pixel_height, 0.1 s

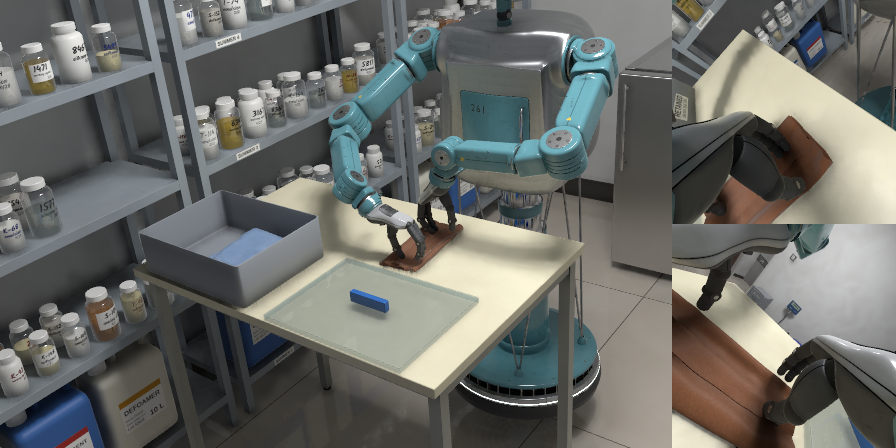R 74 927 1685, 23 96 -19, 73 -30 -62, 42, tips 16 18 124, 21 75 125, 4 75 125. L 168 927 1810, 22 96 -19, 73 -29 -62, 42, tips 15 -18 124, 21 -76 125, 4 -75 125. Base. Camera 953, -5 44 90, 99 12 0

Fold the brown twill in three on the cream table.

R409252026500500500499t500502500i500499500m500499500 L441226027500500500499t500499500i500501500m500501500 B500500500
